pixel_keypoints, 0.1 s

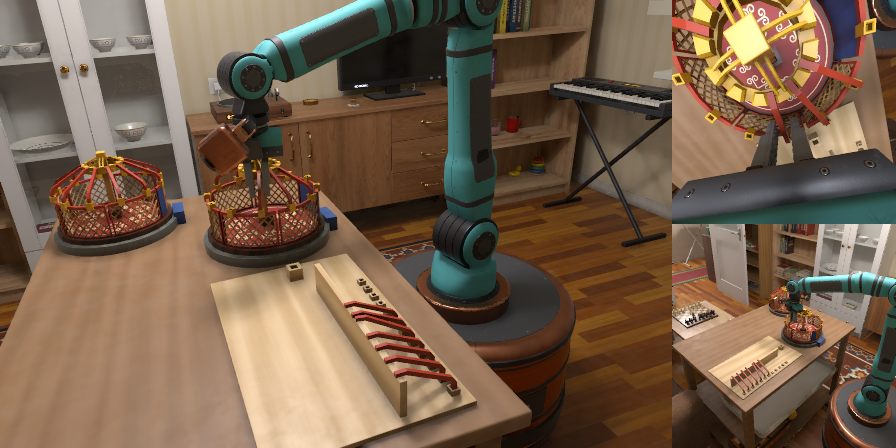R -154 -67 1018, 6 91 41, 99 -10 7, 18. Base. Camera 489, -6 -91 -40

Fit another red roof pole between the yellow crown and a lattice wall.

R415343491413434491432431491 B500500500
